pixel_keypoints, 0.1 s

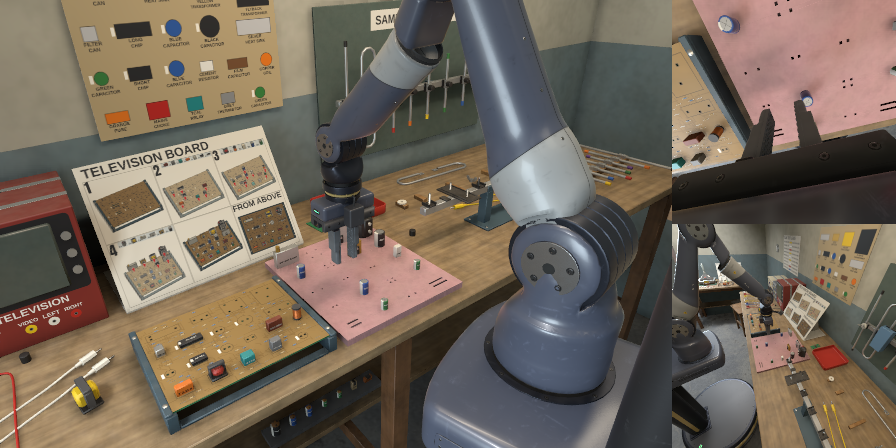R 16 57 893, 3 89 46, 82 -29 49, 26. Base. Camera 564, -4 -88 -47

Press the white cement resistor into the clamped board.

R524448544515536542534525541 B500500500
